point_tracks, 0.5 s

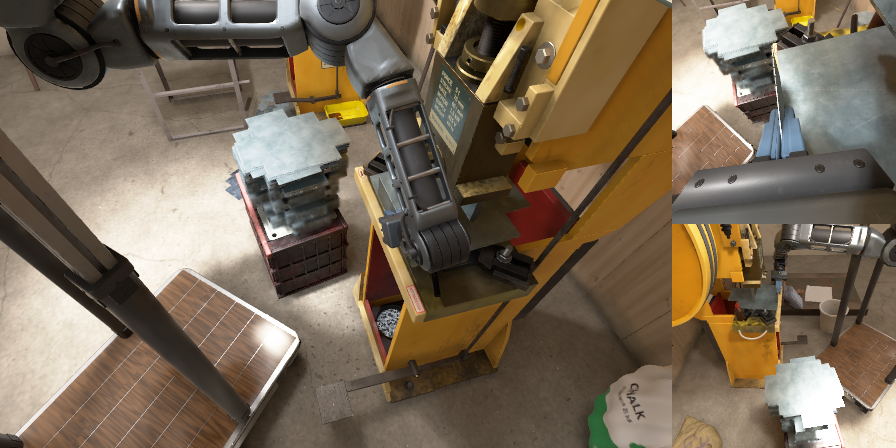R 117 -15 760, -16 -21 96, 96 -25 11, 5. Camera 1373, -1 -62 -79
0: (412.8, 228.2, 0.644)
1: (385.7, 217.0, 0.758)
2: (397.2, 214.1, 0.761)

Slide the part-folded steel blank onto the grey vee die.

0: (412.7, 229.4, 0.646)
1: (378.7, 219.2, 0.758)
2: (403.8, 212.8, 0.764)
